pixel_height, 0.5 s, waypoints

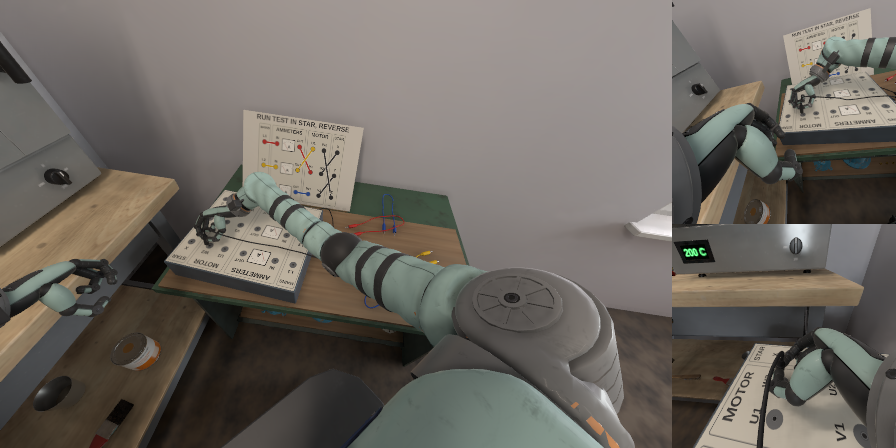R -300 505 359, -26 69 -68, -93 2 38, 2, tips 16 28 90, 15 48 92, 6 38 53. L -336 388 161, 45 88 14, 29 0 -96, 12, tips 14 -22 90, 14 -57 92, 6 -37 62. Base. Head -36 41. Camera 612, 7 75 66, 100 -9 0

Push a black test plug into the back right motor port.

R204239109499500500498t501514492i503485492m500500500 L113291224500500500501t500499500i500500500m500500500 B500500500 E500500
